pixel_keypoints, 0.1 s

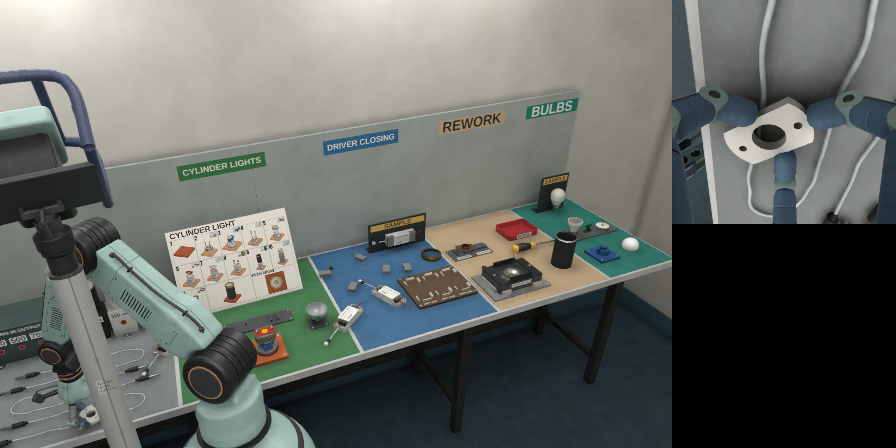R -671 518 1339, 5 87 49, 2 -50 87, 39, tips 0 -29 132, 22 13 132, -24 15 132. Base. Camera 1082, -5 -87 -49

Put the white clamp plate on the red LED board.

R241734499250790503257770494t500506498i496497498m506494497 B500500500
